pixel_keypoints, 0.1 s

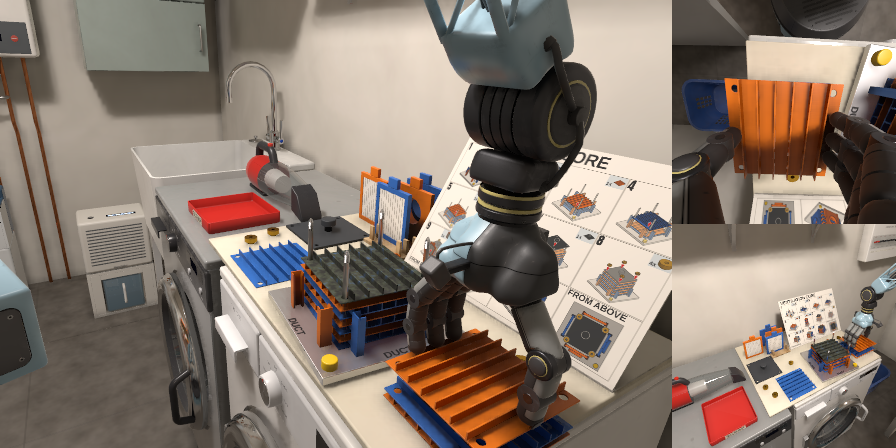R 160 155 491, -4 93 37, -50 -33 80, 114, tips 0 -69 176, 30 68 178, 0 68 179, -30 68 178. Base. Camera 402, 3 -93 -36

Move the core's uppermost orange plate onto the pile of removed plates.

R656583513683776526603679500t500515501i500492501m500493501r500492501 B500500500
